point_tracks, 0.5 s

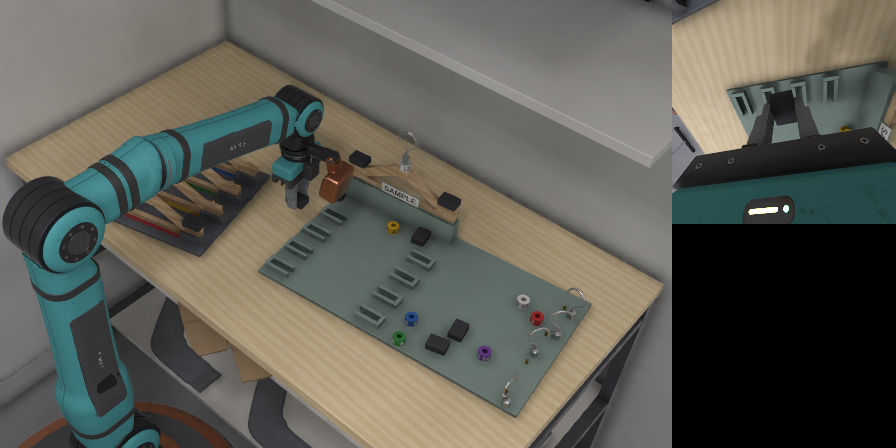R -81 -55 1859, -2 72 69, 54 -58 61, 29. Camera 1376, 3 -72 -69
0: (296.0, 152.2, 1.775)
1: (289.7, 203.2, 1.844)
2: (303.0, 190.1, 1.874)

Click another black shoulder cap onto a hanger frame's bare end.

0: (227.3, 140.2, 1.800)
1: (225.3, 189.5, 1.871)
2: (235.5, 179.0, 1.896)
